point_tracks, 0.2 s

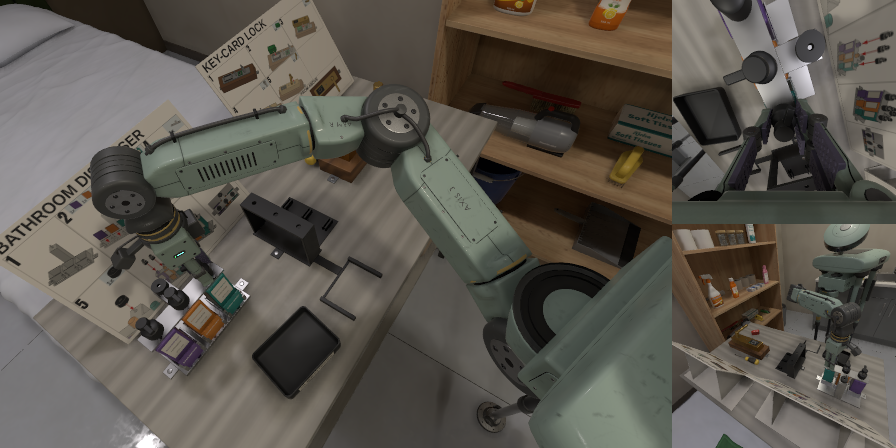R -246 83 661, 8 55 83, -57 -66 49, 29. Base. Camera 1509, -9 -55 -83
0: (168.6, 234.3, 0.561)
1: (204.7, 278.7, 0.649)
2: (194.1, 259.3, 0.673)
base: (0.000, 0.000, 0.000)

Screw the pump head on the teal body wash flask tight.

0: (168.3, 234.0, 0.561)
1: (206.3, 280.4, 0.646)
2: (193.1, 256.6, 0.675)
